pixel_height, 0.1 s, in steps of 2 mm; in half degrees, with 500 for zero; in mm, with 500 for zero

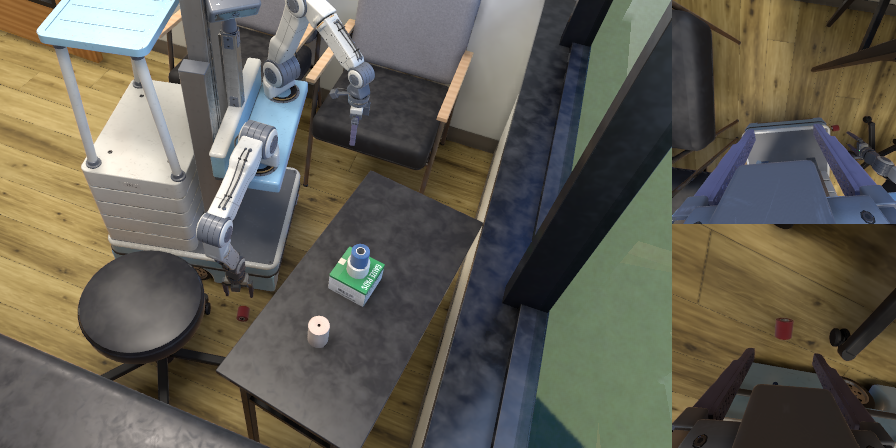R -245 1871 1103, 0 100 9, -100 0 4, 80. L 151 1328 1436, 0 100 0, -14 0 -99, 80. Camera 2077, 5 79 61, 100 -7 0

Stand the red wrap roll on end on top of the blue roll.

R239294098 L353134369
